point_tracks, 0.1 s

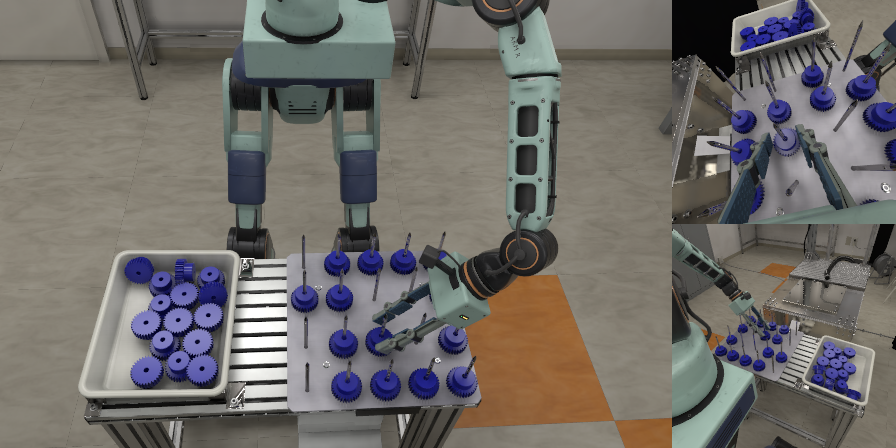R 87 180 922, -66 51 55, -5 -76 65, 43. Base. Camera 871, 4 -64 -76
0: (441.0, 298.4, 0.856)
1: (388.6, 345.8, 0.902)
2: (384.5, 313.0, 0.942)
base: (0.000, 0.000, 0.000)

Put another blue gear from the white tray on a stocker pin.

0: (433.4, 279.3, 0.816)
1: (383.3, 329.8, 0.869)
2: (381.6, 298.5, 0.909)
